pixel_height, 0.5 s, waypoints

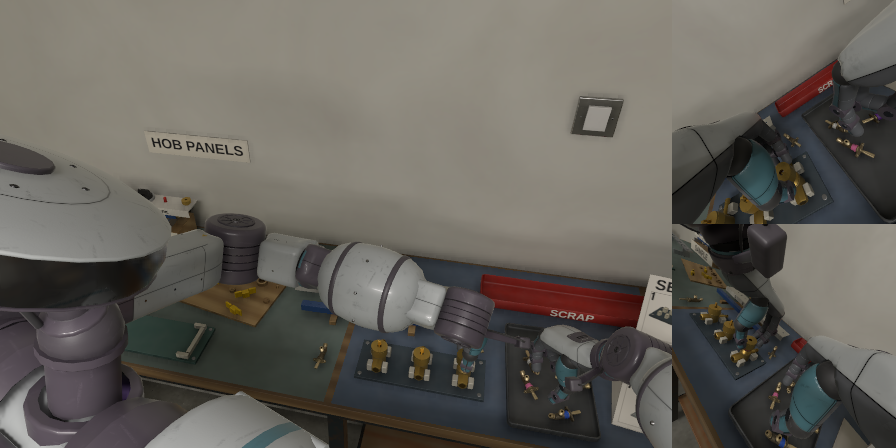R 372 856 655, -8 99 9, -19 -11 98, 28, tips 21 24 153, 22 91 155, 9 54 93. L 241 874 734, 1 100 1, -25 1 -97, 27, tips 21 -33 153, 33 -79 154, 8 -81 154. Base. Camera 954, -2 59 81, 100 3 0

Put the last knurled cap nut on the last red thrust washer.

R545378098500500500499t500501500i500499500m500500500 L466357067500501501486t501487497i499506498m500507498 B500500500
